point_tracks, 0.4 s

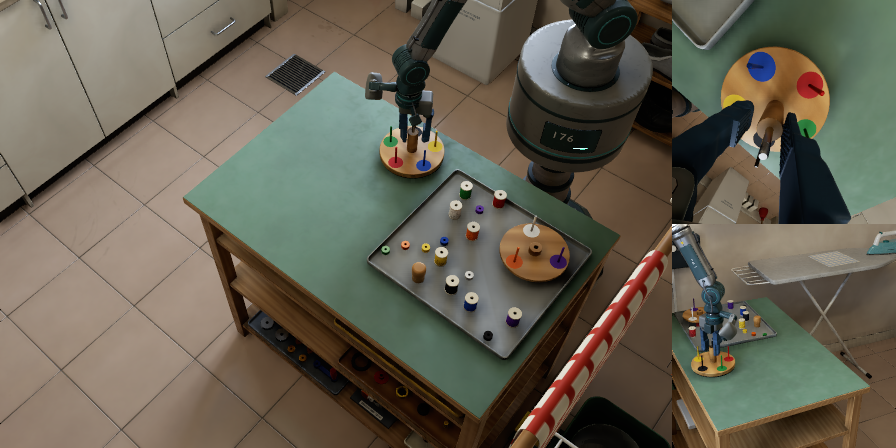R 189 -236 1920, 5 57 82, -99 -7 11, 38. Base. Camera 2331, -4 -58 -81
0: (407.8, 102.2, 1.822)
1: (417.1, 135.0, 1.917)
2: (395.1, 133.6, 1.923)
base: (0.000, 0.000, 0.000)

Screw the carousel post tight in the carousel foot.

0: (410.2, 106.0, 1.814)
1: (415.5, 132.1, 1.923)
2: (400.9, 144.3, 1.901)
